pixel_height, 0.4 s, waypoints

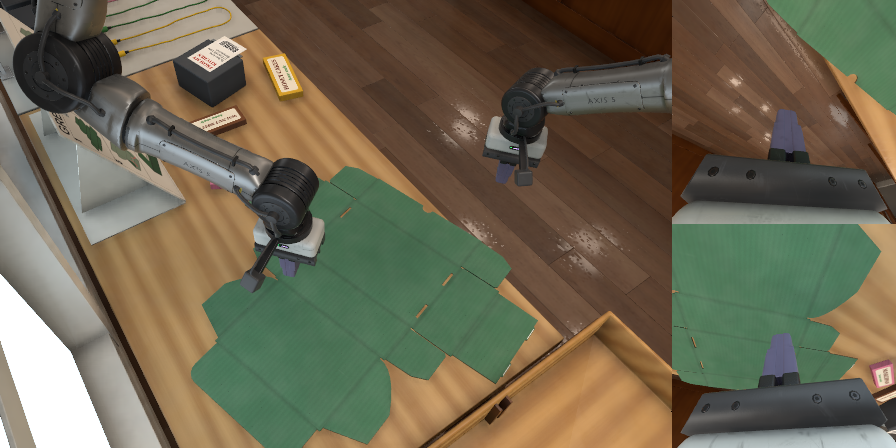R -55 743 474, 0 100 0, -96 0 29, 0. L 323 744 679, 0 100 0, -96 0 29, 0. Base. Camera 858, 2 80 60, 100 -2 0

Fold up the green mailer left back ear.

R291262115500500500501 L502170114500500500500 B532537386
